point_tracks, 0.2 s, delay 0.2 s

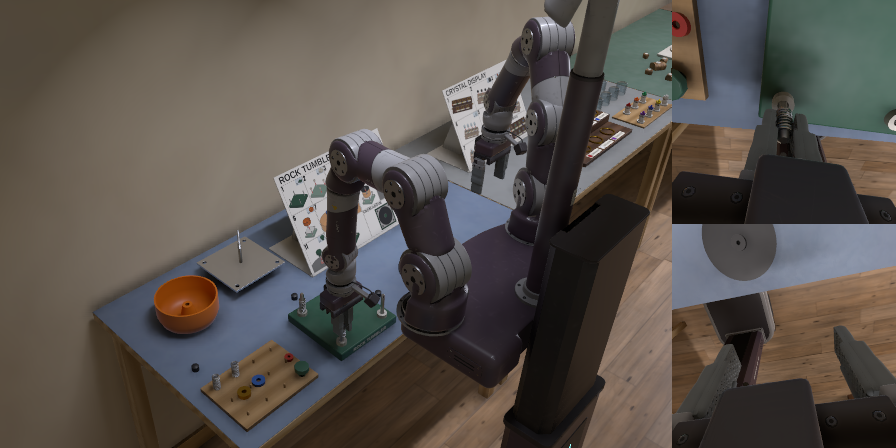R 394 -112 1759, 0 83 56, 70 -40 59, 94. L 15 248 1630, 3 82 58, 74 -41 54, 17. Base. Camera 1219, 0 -82 -57
0: (493.3, 138.2, 1.691)
1: (474.5, 187.9, 1.725)
2: (499.5, 171.8, 1.792)
10: (340.2, 288.1, 1.561)
11: (347.0, 322.5, 1.640)
12: (335.8, 330.0, 1.620)
base: (0.000, 0.000, 0.000)

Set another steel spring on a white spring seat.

0: (493.3, 138.2, 1.691)
1: (474.5, 187.9, 1.725)
2: (499.4, 171.8, 1.793)
10: (340.2, 289.3, 1.563)
11: (346.3, 324.2, 1.640)
12: (337.2, 330.3, 1.624)
